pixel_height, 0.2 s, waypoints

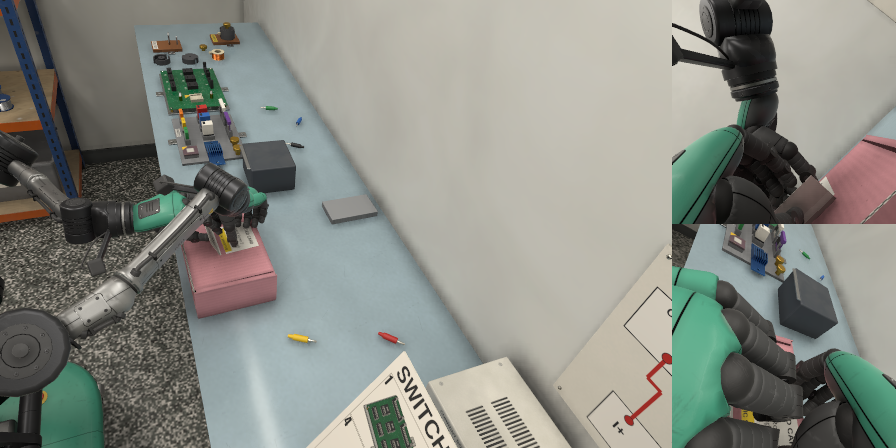R -127 652 682, 3 100 1, 10 -1 99, 39, tips 15 20 125, 21 74 126, 4 74 125, -13 75 122, -27 76 109. L -173 633 654, 70 65 29, -66 75 -7, 18, tips 15 -29 124, 21 -62 126, 4 -62 125, -12 -63 121, -27 -65 110. Base. Camera 742, 7 67 74, 99 -11 0

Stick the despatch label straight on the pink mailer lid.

R237233082500500500497t499503500i500500500m500500500r500500500l500500500 L208232108500500500499t502499500i500500500m500501500r500500500l499501500 B500500500
